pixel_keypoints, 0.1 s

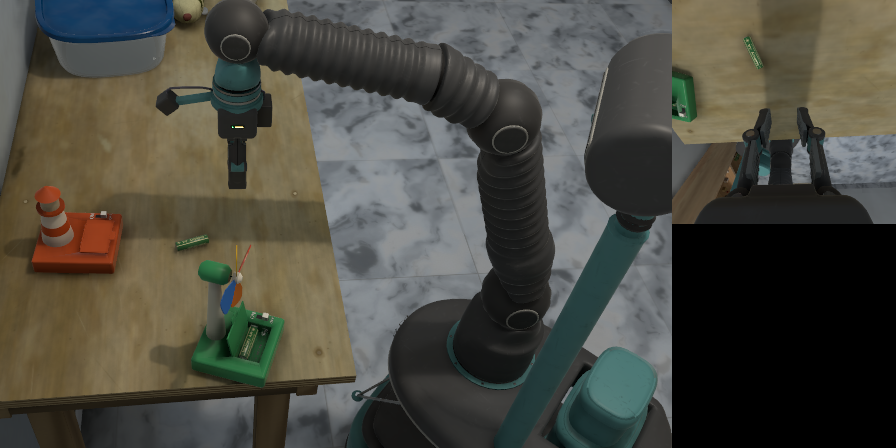R -145 -80 1097, -10 68 73, -12 -73 67, 34. Camera 867, 10 -68 -72

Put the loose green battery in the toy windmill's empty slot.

R375363496380478497372439495
